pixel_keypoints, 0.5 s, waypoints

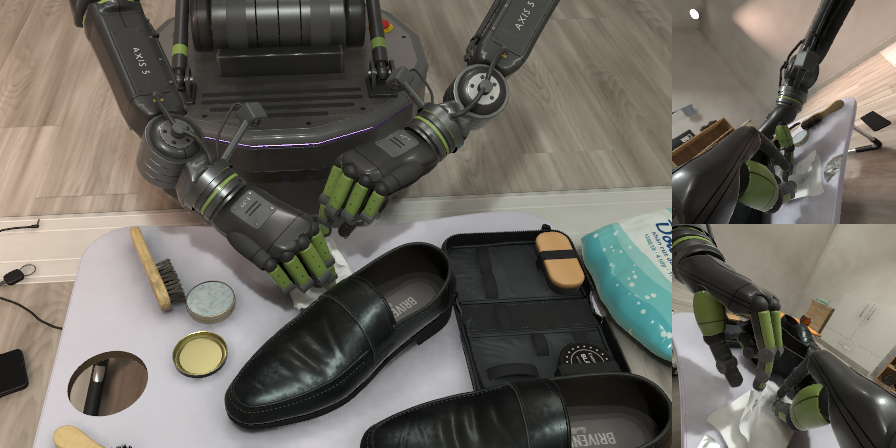R -17 64 830, 45 72 53, 66 13 -74, 0, tips 16 38 124, 16 56 125, 6 44 74, -10 40 66, -22 39 59. L 2 3 854, -42 84 35, 69 4 72, 6, tips 15 -32 124, 15 -62 126, 6 -44 74, -10 -40 66, -22 -39 60. Camera 883, 0 -74 -67

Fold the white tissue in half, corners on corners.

R433468502478579504491586500t498493502i500500500m500500500r500500501l501500500 L538389506503521508486520504t500500500i500500500m500500500r500500500l500500500
